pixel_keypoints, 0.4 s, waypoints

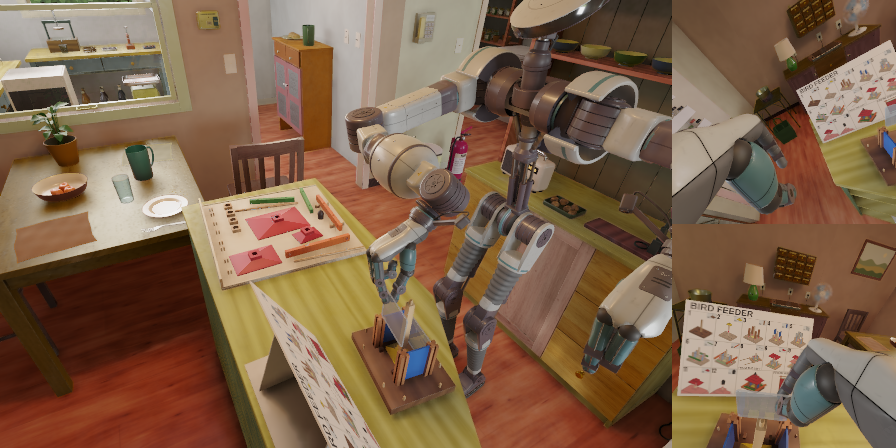R 117 156 846, -2 97 25, -99 2 -13, 0, tips 22 48 153, 25 66 155, 8 51 80. L 394 194 574, -3 83 56, 77 -34 54, 15, tips 21 -33 153, 23 -83 155, 8 -54 93. Base. Camera 822, 2 -83 -56

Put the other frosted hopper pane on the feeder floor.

R554530509557608506545608505t503512496i502489496m500500500 L799606500765684498758701502t500500500i500501500m500500500 B500500500
